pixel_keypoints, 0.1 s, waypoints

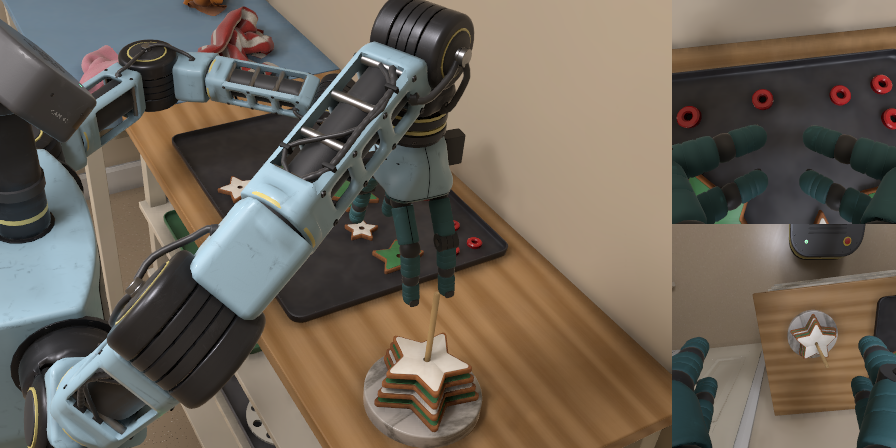R 63 22 865, -4 79 61, -37 -58 73, 112, tips 19 -66 131, 19 66 131, -19 66 131, -19 -66 131. L 118 -68 1495, 54 55 64, 32 57 -76, 22, tips 19 19 109, 19 -19 109, -19 -19 109, -19 19 109. Base. Camera 912, 4 -79 -61

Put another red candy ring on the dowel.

R573380500 L542344554576414558566399553t500500500i500500500m500500501r500500500 B500500500
